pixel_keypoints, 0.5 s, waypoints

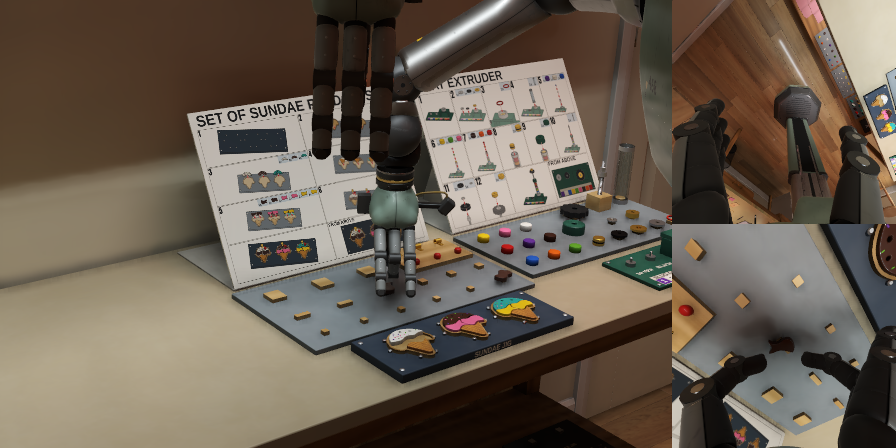R 88 76 1809, -3 94 35, 3 35 -94, 35, tips 0 -27 129, 23 101 131, 0 26 131, -23 102 129. L 15 -93 965, -3 93 36, 4 -35 93, 126, tips 0 76 145, 23 -74 147, 0 -74 147, -23 -74 147. Base. Camera 765, 4 -93 -36

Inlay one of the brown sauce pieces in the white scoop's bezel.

R554490506550583507553605505t500500500i500502499m500499500r500500500 L521135500518307500514374500 B500500500
